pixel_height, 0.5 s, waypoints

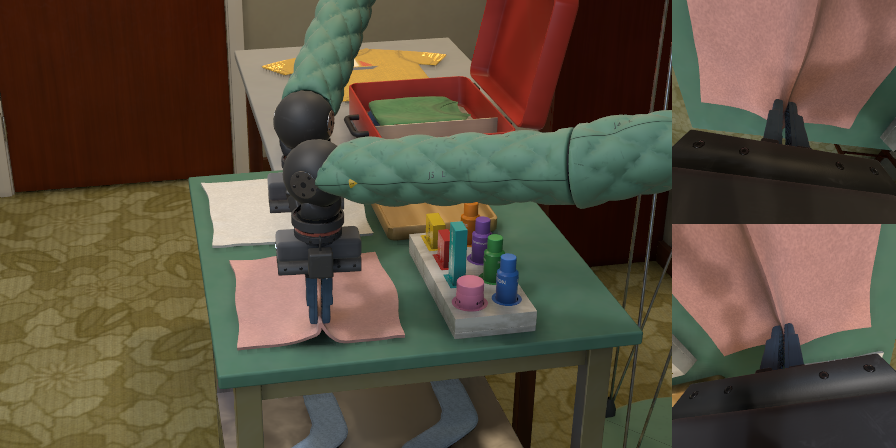R -53 771 1536, 0 100 0, -99 0 -10, 4. L -31 770 1336, 0 100 0, 100 0 10, 6. Camera 805, 0 43 90, 100 1 0

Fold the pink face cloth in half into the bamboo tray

R306190129500498500497 L318250131500500500495
